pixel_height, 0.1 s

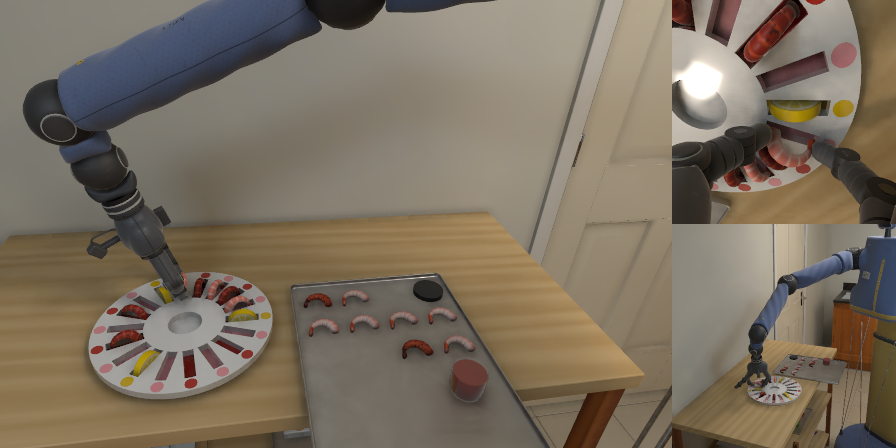R -286 526 680, 26 96 13, -57 4 82, 82, tips 0 -23 177, 15 125 157, -15 38 179. Base. Camera 567, 2 49 87, 100 -3 0

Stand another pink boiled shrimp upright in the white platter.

R174283041500500500501t500496499i500502498m500504500 B500500500
